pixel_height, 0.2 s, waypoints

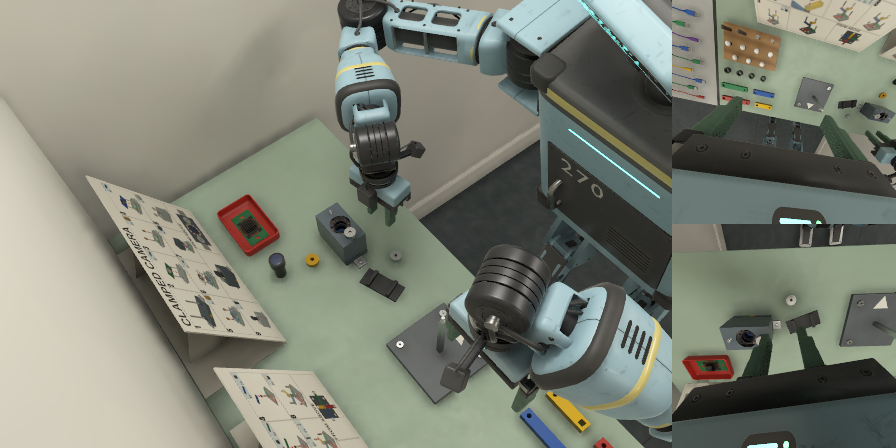R -8 1037 713, 0 100 0, 73 0 -69, 36. L 120 803 305, 0 100 0, -58 0 81, 110. Base. Camera 1208, -8 83 55, 100 9 0

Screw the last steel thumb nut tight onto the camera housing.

R392230110500412500500 L486364406500500500500 B500500500
